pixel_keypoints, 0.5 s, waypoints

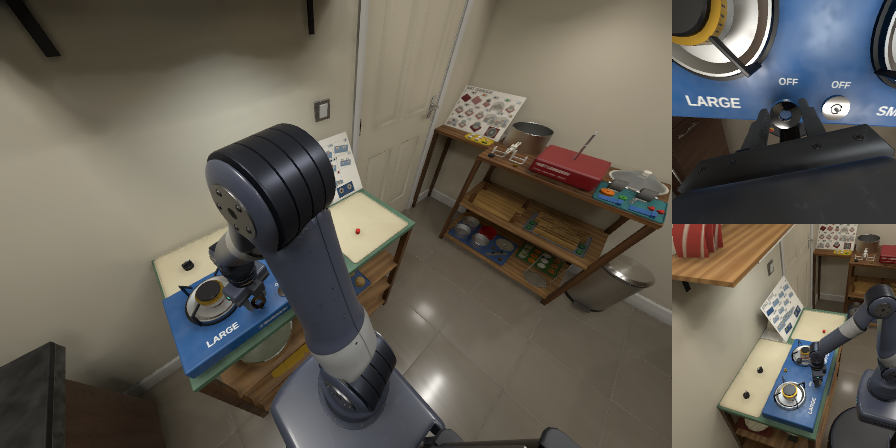R -232 219 651, 0 71 71, 49 -61 62, 43. Base. Camera 729, 0 -71 -71

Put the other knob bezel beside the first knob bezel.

R410580513415622518427602506 B500500500
